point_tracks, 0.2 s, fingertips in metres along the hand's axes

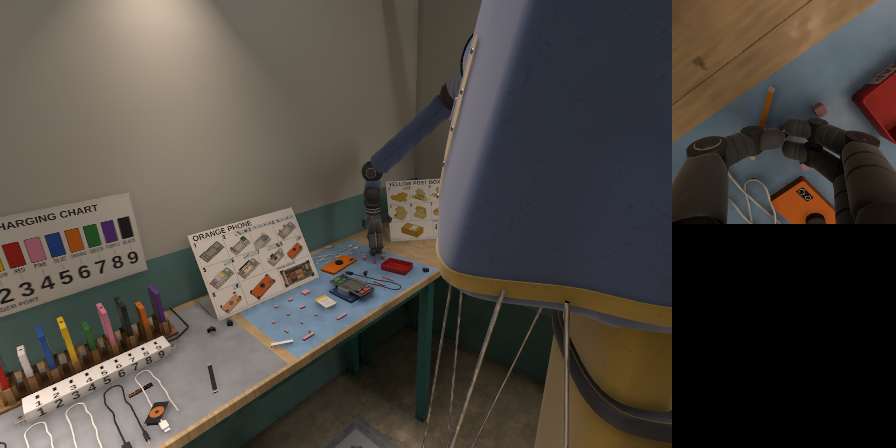R 167 122 1602, 5 94 33, 13 32 -94, 0, tips 0 -11 158, 15 9 159, -15 9 160. Base. Camera 676, -5 -94 -33
0: (372.2, 225.0, 1.563)
1: (372.2, 249.6, 1.612)
2: (373.2, 251.4, 1.593)
3 thumb: (0.000, -0.011, 0.158)
4 index: (0.015, 0.009, 0.159)
5 middle: (-0.015, 0.009, 0.160)
base: (0.000, 0.000, 0.000)

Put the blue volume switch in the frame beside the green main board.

0: (372.2, 221.9, 1.556)
1: (372.1, 246.7, 1.605)
2: (373.2, 248.5, 1.586)
3 thumb: (0.000, -0.008, 0.156)
4 index: (0.015, 0.008, 0.158)
5 middle: (-0.015, 0.006, 0.158)
